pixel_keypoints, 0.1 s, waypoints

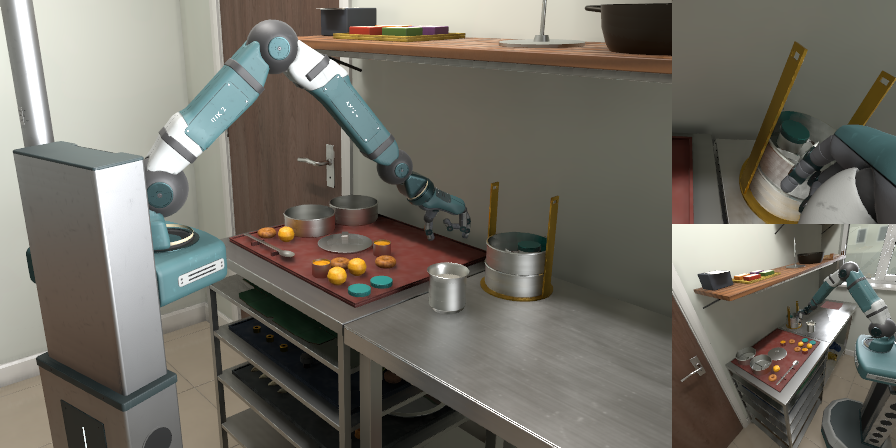R 258 23 1511, 11 78 61, 99 -7 -8, 41, tips 15 8 124, 15 85 125, 6 44 74. Base. Camera 636, -2 -95 -32

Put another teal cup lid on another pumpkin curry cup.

R576463520560534503588528514t500500500i500500500m500500500 B500500499
